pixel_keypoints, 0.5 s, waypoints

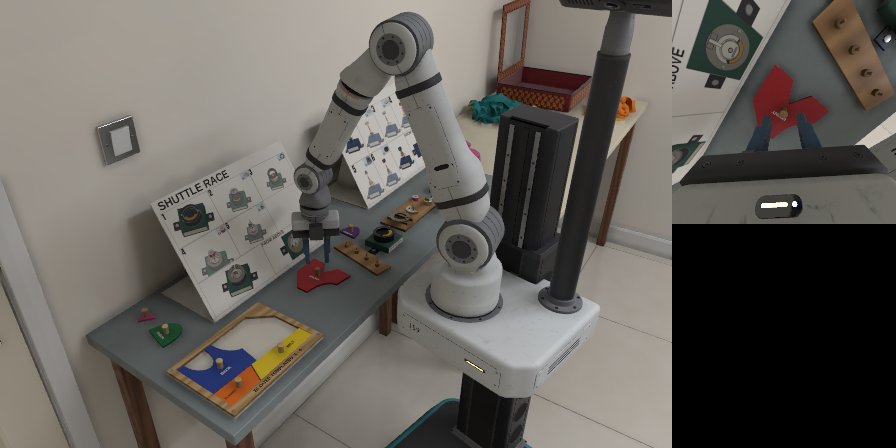R -46 82 1394, 2 86 51, 100 -6 5, 36. Base. Camera 844, -3 -86 -51

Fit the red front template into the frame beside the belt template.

R478504512471566511491564511 B500500500
